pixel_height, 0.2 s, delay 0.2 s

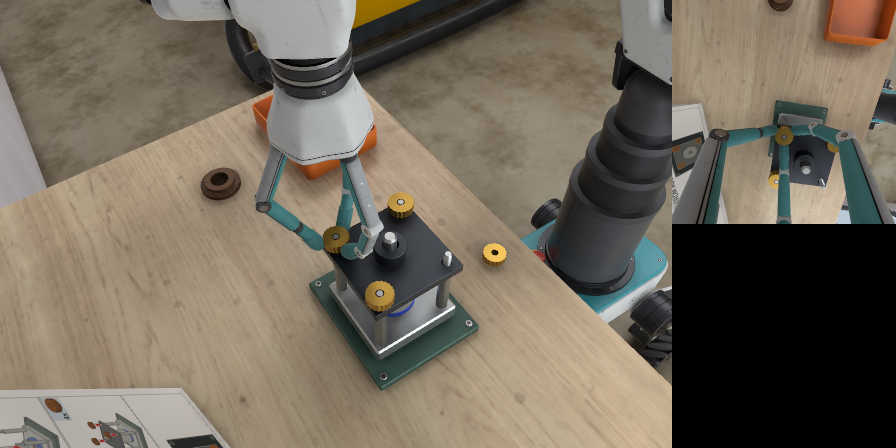R -36 469 348, 1 100 0, 98 -1 18, 22, tips 0 -17 199, 15 10 199, -15 9 199. Camera 594, -6 79 61, 100 8 0

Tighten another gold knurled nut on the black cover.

R334223146500491501506t500497500i502501500m497502500
